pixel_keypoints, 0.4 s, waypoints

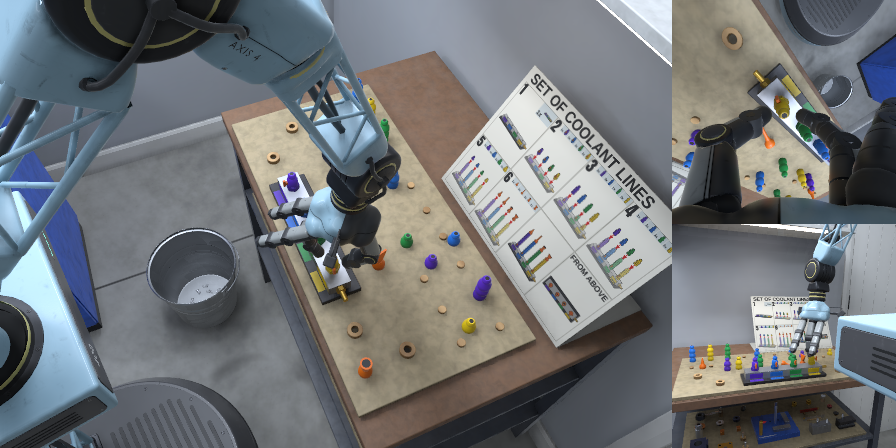R -4 53 990, -14 52 84, -94 -34 5, 32, tips 0 -29 176, 30 123 158, 0 27 178, -30 125 157. Base. Camera 957, 0 -56 -83

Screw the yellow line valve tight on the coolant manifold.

R507492526510549525484553511t500500500i500502498m500500499r500500500 B500500500
